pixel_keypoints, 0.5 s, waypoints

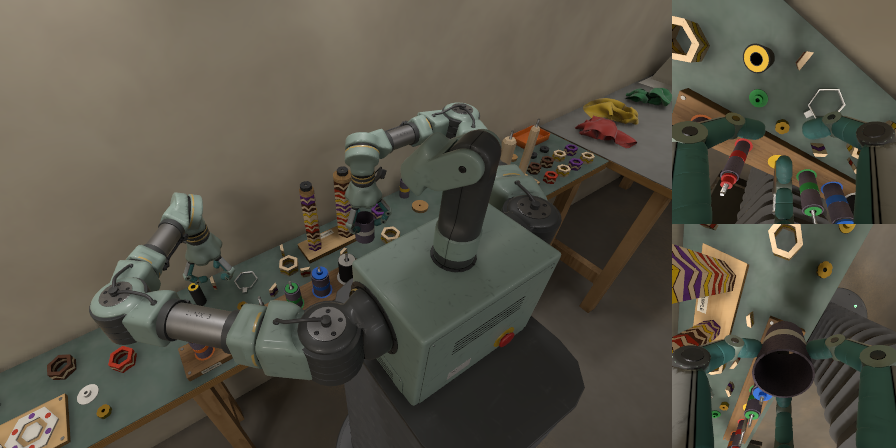R 79 -1 1055, 7 71 70, 40 62 -68, 50, tips 0 -33 139, 29 16 136, -28 16 136. L -328 140 1041, 8 72 69, -9 -68 72, 42, tips 0 29 133, 25 -15 132, -25 -14 132. Base. Camera 924, -7 -72 -69

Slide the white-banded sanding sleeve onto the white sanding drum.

R504464453502505452512525462t500505499i491495497m508495497 L337537513354568512352594513t500500500i500500500m500500500 B500501500
